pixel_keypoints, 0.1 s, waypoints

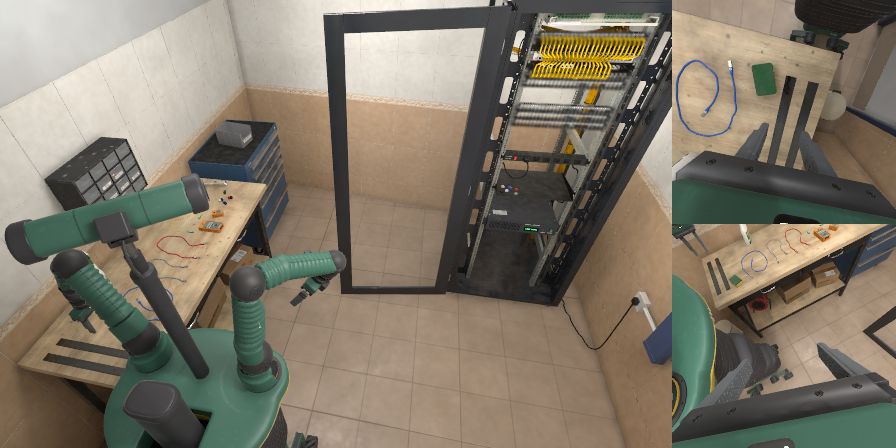R -121 245 1388, -45 48 75, 47 -59 66, 110. L -985 413 1563, -5 73 68, -22 66 -72, 53. Base. Camera 2442, -5 -74 -67

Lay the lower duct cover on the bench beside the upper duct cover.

done
